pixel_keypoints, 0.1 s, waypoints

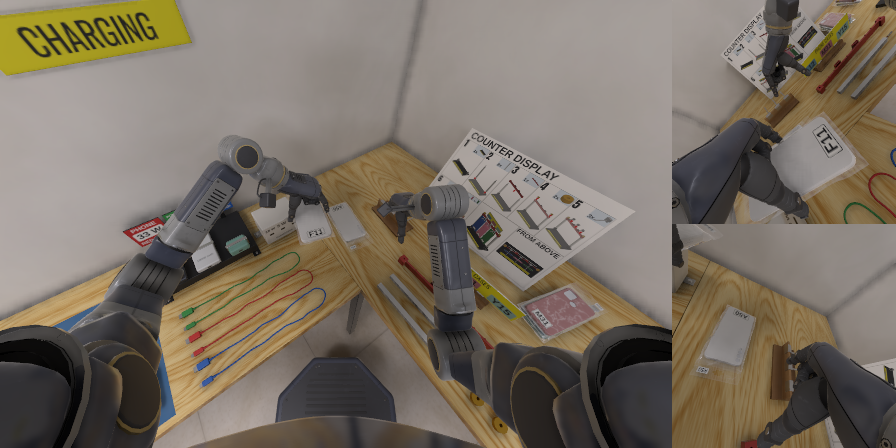R 172 -4 666, -1 61 80, -14 -79 60, 71, tips 15 -12 123, 15 104 124, 6 44 74, -10 40 66, -22 39 60. L -72 -30 617, 0 59 80, -95 26 -19, 61, tips 15 5 125, 15 -96 126, 6 -45 63, -10 -42 56, -22 -41 51. Base. Head 0 53. Camera 655, 0 -60 -80

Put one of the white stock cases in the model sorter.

R558451521551510523549478514t500500501i500502500m500500501r500500501l500500500 L457434455451491462475480460t500493501i500507501m500500500r500500500l500500500 B500500500 E501500
